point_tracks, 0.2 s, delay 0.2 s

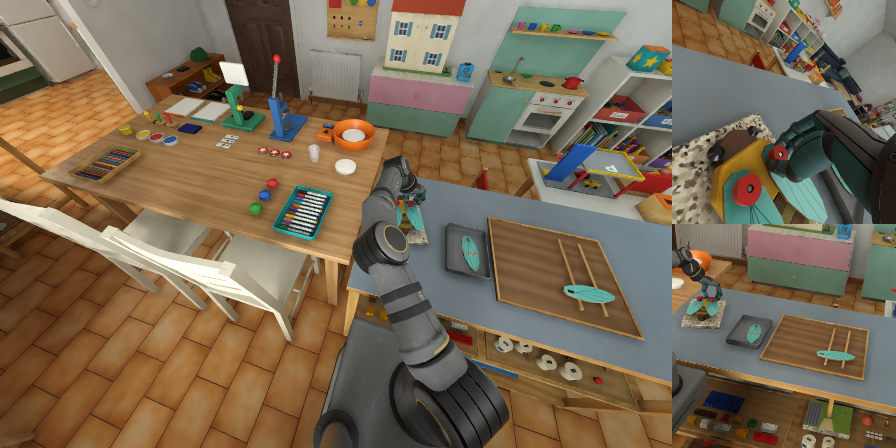R 274 -79 825, 0 60 80, 97 -18 14, 15, tips 11 25 104, 17 53 105, 3 52 105. Base. Camera 671, 0 -60 -80
0: (419.5, 176.9, 0.729)
1: (405.1, 202.5, 0.823)
2: (413.9, 200.9, 0.827)
3: (0.011, 0.025, 0.104)
4: (0.017, 0.053, 0.105)
5: (0.003, 0.052, 0.105)
base: (0.000, 0.000, 0.000)

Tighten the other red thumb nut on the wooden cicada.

0: (419.8, 176.9, 0.728)
1: (406.9, 201.7, 0.825)
2: (412.3, 201.7, 0.825)
3: (0.019, 0.048, 0.095)
4: (0.016, 0.037, 0.099)
5: (0.004, 0.043, 0.101)
